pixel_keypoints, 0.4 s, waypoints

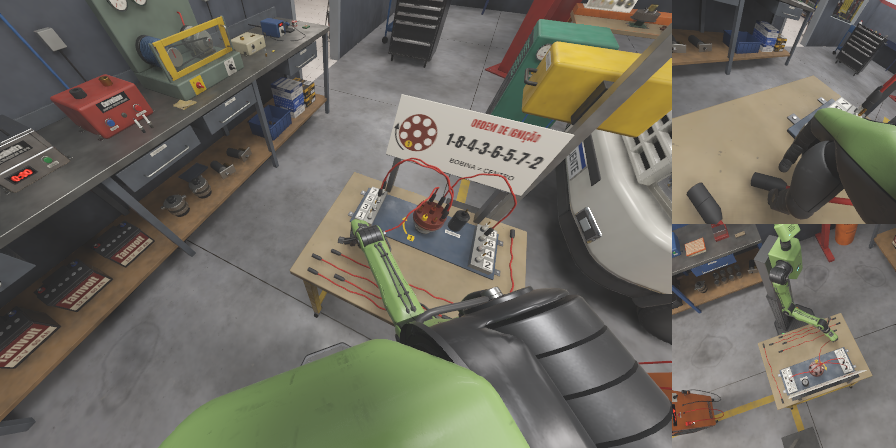R 63 60 878, -15 54 83, 6 -83 56, 12, tips 15 28 124, 16 66 125, 6 43 74, -10 40 66. Base. Head -18 56. Camera 799, 0 -56 -83

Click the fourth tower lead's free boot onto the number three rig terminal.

R522499513515532508515517515t500500500i500500500m500500500r500500500 B500500500
